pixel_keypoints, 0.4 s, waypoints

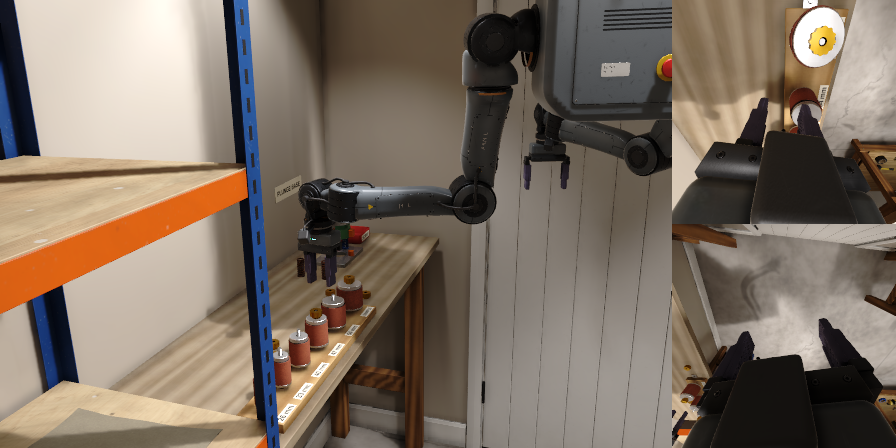R 618 -116 1824, 4 96 28, 99 -1 -11, 94. L -35 133 1496, 4 96 27, 85 11 -51, 44. Base. Camera 668, -4 -96 -27

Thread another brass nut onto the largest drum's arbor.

R709380500 L486494558501558574475564540 B500500500
